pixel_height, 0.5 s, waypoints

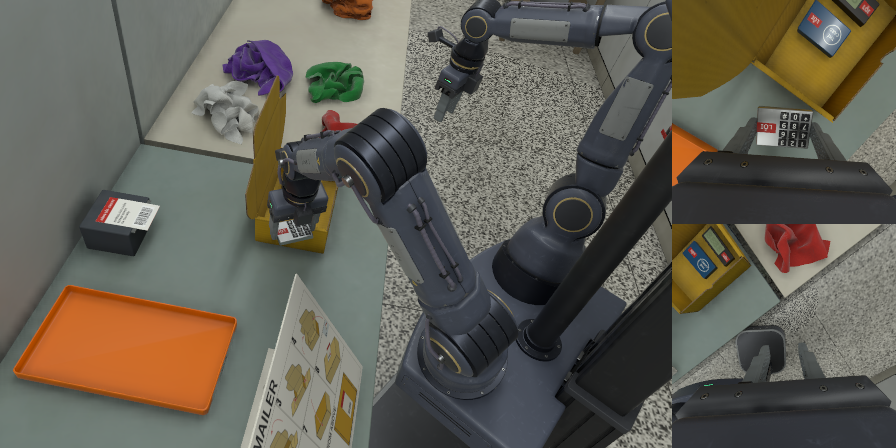R 326 671 994, -5 100 4, 63 0 78, 40. L 3 837 750, -5 99 13, 93 0 38, 74. Base. Camera 958, 8 73 68, 99 -11 0

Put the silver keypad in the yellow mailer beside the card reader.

R444110287 L297194118500561501482 B500500500
